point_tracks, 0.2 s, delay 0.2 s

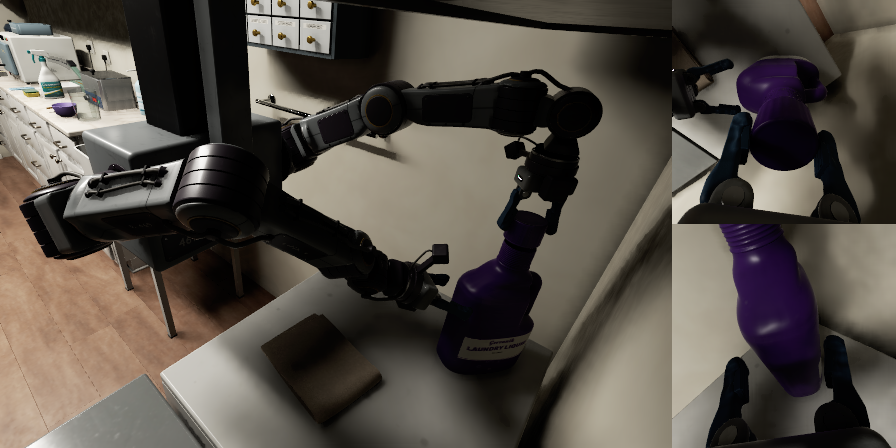R 209 128 622, 89 29 36, 17 51 -84, 72. L 315 -1 570, -7 86 51, 99 10 -3, 59. Base. Camera 588, 7 -86 -51
0: (396.4, 278.7, 0.579)
1: (440.4, 277.9, 0.661)
2: (463.8, 313.2, 0.584)
10: (554.6, 152.2, 0.510)
11: (550.7, 224.8, 0.569)
12: (502.2, 220.2, 0.572)
base: (0.000, 0.000, 0.000)

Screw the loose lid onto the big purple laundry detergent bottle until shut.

0: (401.9, 280.4, 0.583)
1: (445.0, 279.4, 0.665)
2: (468.9, 314.7, 0.587)
10: (553.1, 160.0, 0.512)
11: (546.8, 231.3, 0.571)
12: (503.9, 227.2, 0.574)
